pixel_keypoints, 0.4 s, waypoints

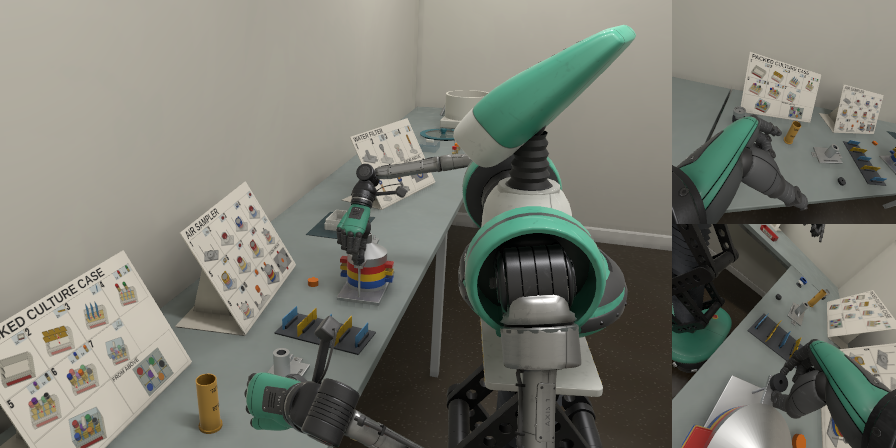R 60 89 1686, 0 93 37, -39 34 -86, 14, tips 15 26 124, 15 68 125, 6 43 74, -10 40 66, -21 39 60. L -77 252 968, 15 24 96, 98 7 -17, 68, tips 15 9 124, 15 -103 125, 6 -44 74, -10 -40 66, -21 -39 60. Base. Camera 828, -1 -93 -36

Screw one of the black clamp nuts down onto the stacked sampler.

R522484500523544496520548503t505541481i507461481m500500497r500500497l501500497 L428744500475747500423739499t500500500i500500500m500501499r500500500l500500500 B500500500
